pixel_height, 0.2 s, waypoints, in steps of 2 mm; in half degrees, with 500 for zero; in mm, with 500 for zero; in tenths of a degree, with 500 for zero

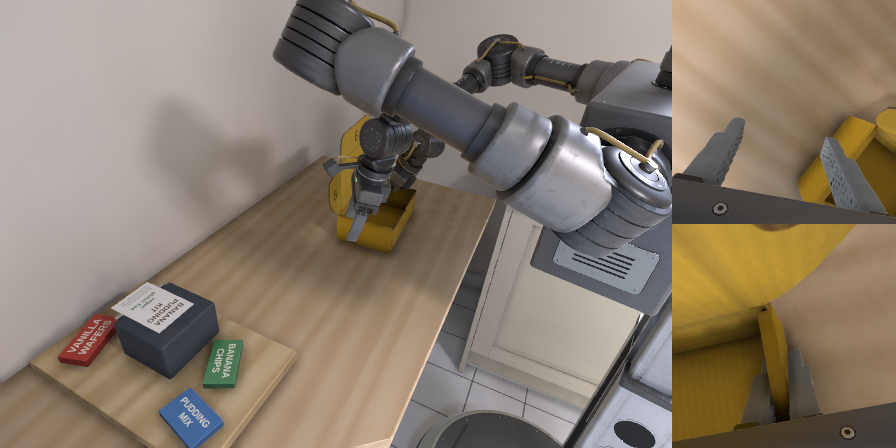R 140 584 1037, -48 85 21, 40 0 92, 9. L 47 481 734, -24 97 10, -1 -10 99, 69. Base. Camera 1517, 1 55 83, 100 -3 0

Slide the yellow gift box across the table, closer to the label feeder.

R365194466500503500492 L335233521504475492500 B500500500
